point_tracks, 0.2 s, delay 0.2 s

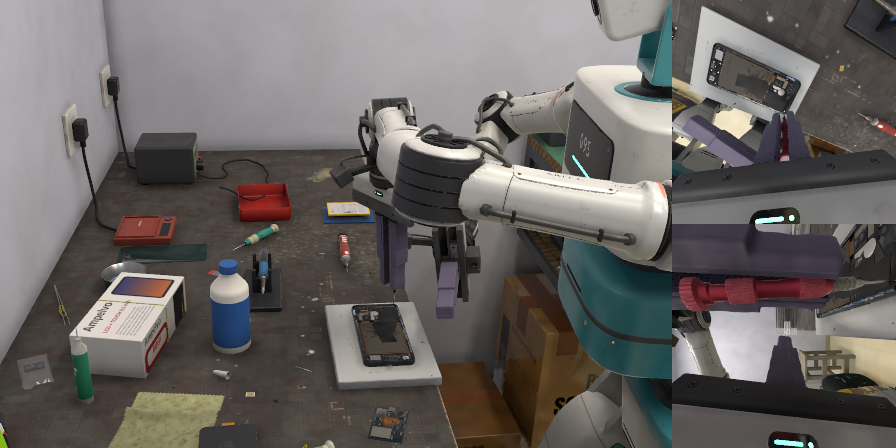R 156 120 1114, -19 45 -87, 15 89 42, 0. L 88 84 1222, 5 89 44, -62 -32 72, 11. Base. Camera 646, 1 -91 -41
0: (449.6, 265.8, 1.219)
1: (443.7, 301.5, 1.110)
2: (444.9, 313.4, 1.118)
10: (390.4, 207.2, 1.169)
11: (384.9, 272.8, 1.234)
12: (398.3, 280.3, 1.211)
base: (0.000, 0.000, 0.000)

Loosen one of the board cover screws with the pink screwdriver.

0: (449.5, 266.0, 1.219)
1: (443.6, 301.6, 1.110)
2: (444.8, 313.6, 1.118)
10: (388.4, 203.8, 1.180)
11: (392.2, 272.2, 1.235)
12: (389.7, 277.9, 1.218)
